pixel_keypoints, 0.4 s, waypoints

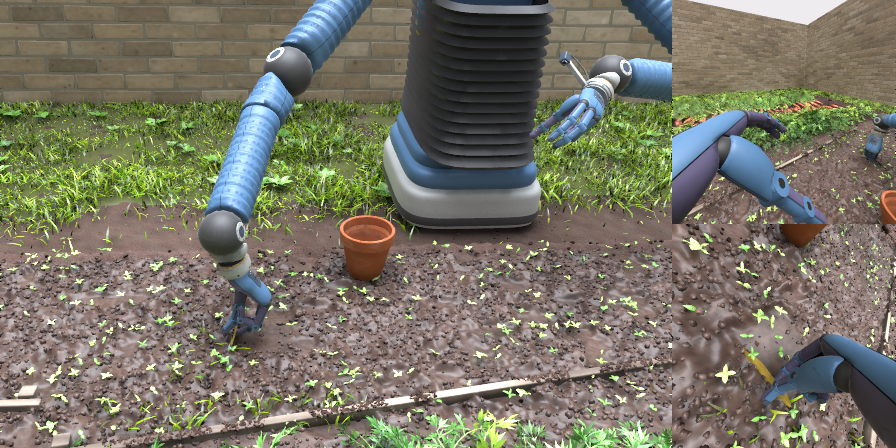R -209 217 1316, -39 85 36, 90 26 35, 4, tips 16 25 145, 15 53 142, 6 36 80, -9 32 70. L 438 -182 1338, -75 64 14, -1 -22 98, 116, tips 15 27 139, 24 -111 142, 6 -111 143, -9 -31 70. Camera 896, 2 -89 -46

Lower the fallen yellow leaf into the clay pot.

R420585501396654502404656500t499503499i500492500m500499501r500500500 L752312500t500500500i500501500m500501500r500500500
